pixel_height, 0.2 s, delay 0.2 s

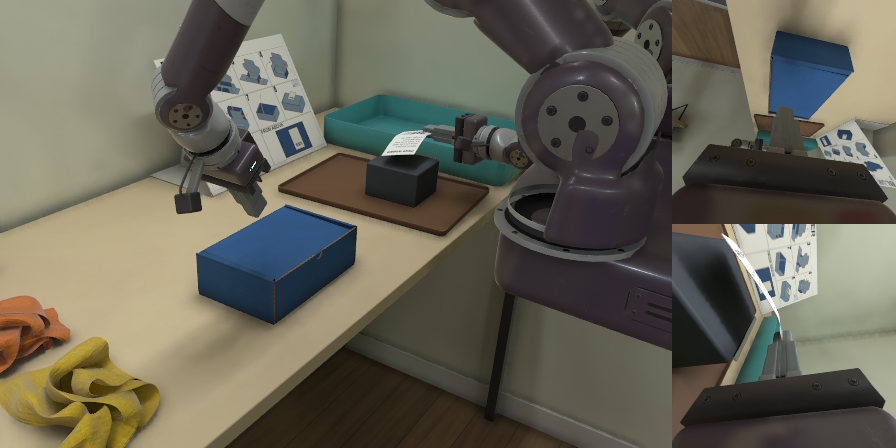R 220 451 1418, -76 7 65, -6 -100 4, 0. L -99 397 883, 31 81 49, -84 0 54, 0. Base. Camera 586, 2 43 90, 100 -4 0

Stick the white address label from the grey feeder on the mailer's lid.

R423126155515483481499 L266192199524495503523 B500500500
